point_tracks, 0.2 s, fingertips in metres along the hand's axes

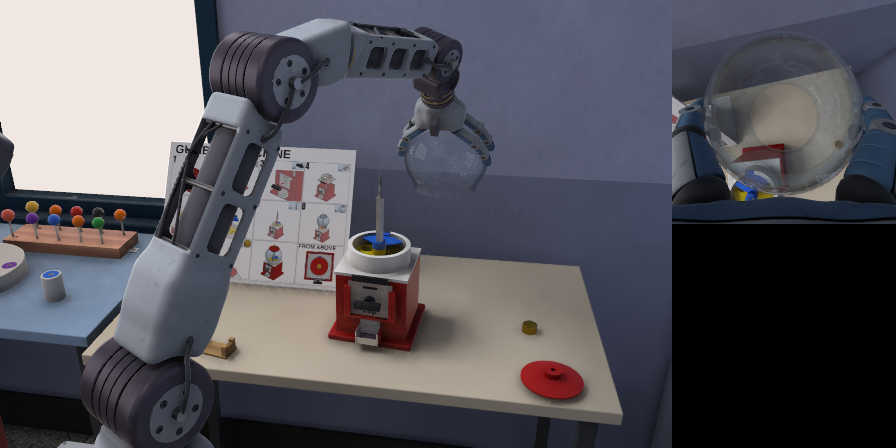R 217 -146 1320, 22 55 81, 93 14 -35, 126, tips 19 -83 140, 18 83 140, -18 84 140, -18 -85 139. Base. Camera 728, -1 -91 -41
0: (438.9, 107.6, 1.223)
1: (409.1, 145.6, 1.345)
2: (481.9, 153.1, 1.294)
3 thumb: (0.019, -0.083, 0.140)
4 index: (0.018, 0.083, 0.140)
5 middle: (-0.018, 0.084, 0.140)
6 ring: (-0.018, -0.085, 0.139)
base: (0.000, 0.000, 0.000)

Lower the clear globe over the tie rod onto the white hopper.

0: (434.8, 77.1, 1.191)
1: (405.4, 118.7, 1.314)
2: (479.5, 125.7, 1.261)
3 thumb: (0.019, -0.055, 0.148)
4 index: (0.018, 0.041, 0.150)
5 middle: (-0.018, 0.040, 0.150)
6 ring: (-0.018, -0.041, 0.149)
